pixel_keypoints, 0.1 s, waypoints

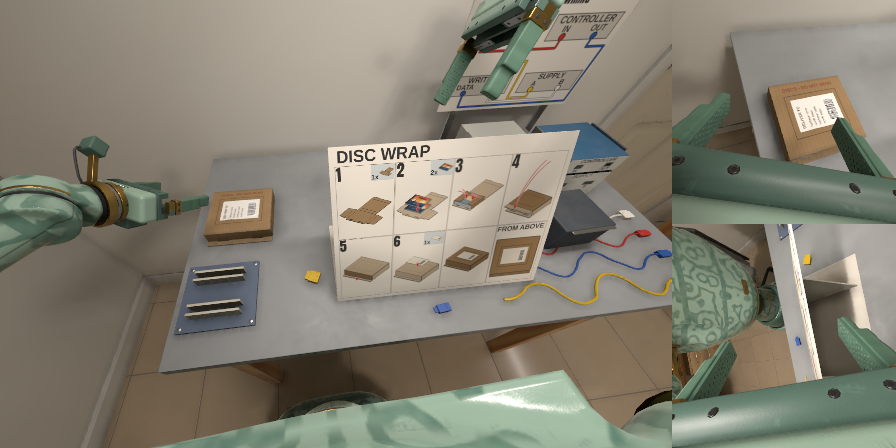R 178 -183 347, -43 85 30, -10 -38 92, 110. L -324 -62 516, 25 -22 94, 95 26 -19, 110. Base. Head -9 53. Camera 508, 0 -60 -80

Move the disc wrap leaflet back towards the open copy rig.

done
